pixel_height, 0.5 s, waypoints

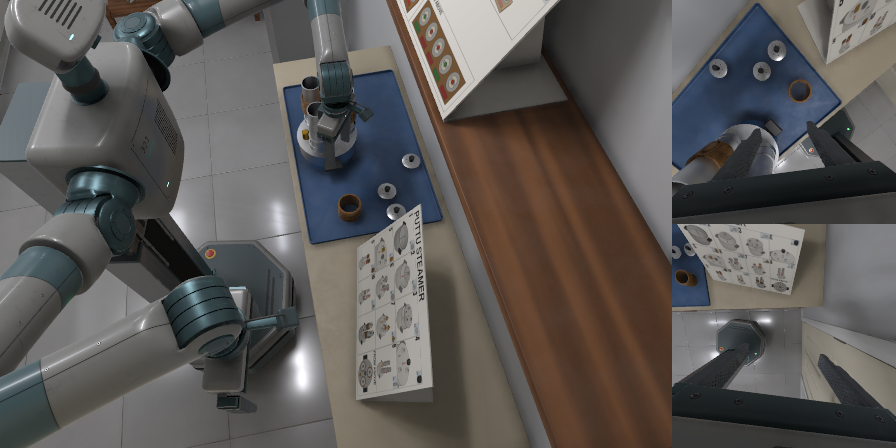R -162 735 141, 0 100 0, 1 0 -100, 128. L -30 991 750, -1 100 1, -42 0 -91, 83. Base. Camera 1209, -3 88 47, 100 4 0

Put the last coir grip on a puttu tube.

R250360474 L348198088499500499500 B500500500
